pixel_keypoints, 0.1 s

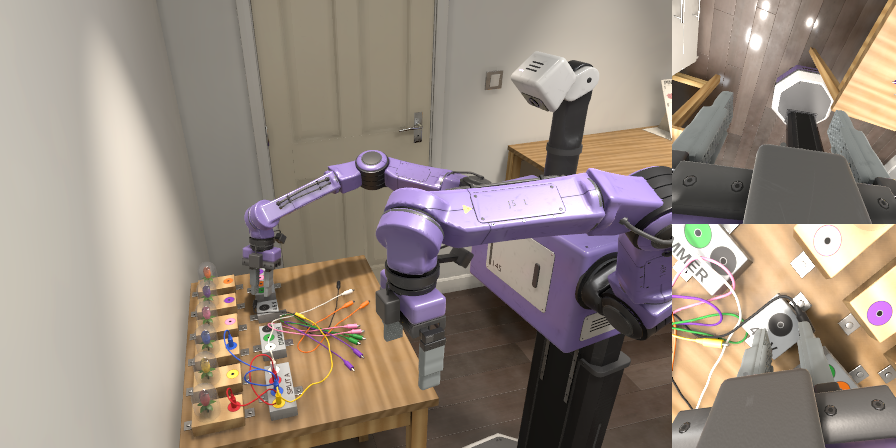R -207 183 1375, -5 97 23, -95 -12 30, 28. L 105 184 705, 5 88 47, -36 -42 83, 94. Base. Camera 882, -6 -88 -47

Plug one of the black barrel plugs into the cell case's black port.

R416540472431595499414593495 L574588500554656500593732500 B500500500
